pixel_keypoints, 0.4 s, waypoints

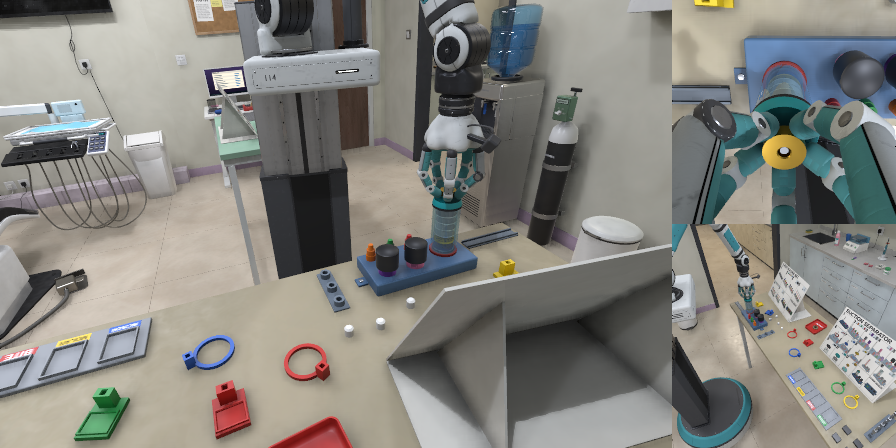R 222 -67 688, 7 87 49, -82 -23 53, 25, tips 0 -20 146, 19 -6 145, 11 17 145, -12 17 146, -19 -6 146. Base. Camera 1319, -7 -87 -48

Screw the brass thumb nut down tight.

R616357498624451498599445499t500499500i501500500m501500500r499500500l499500500 B500500500
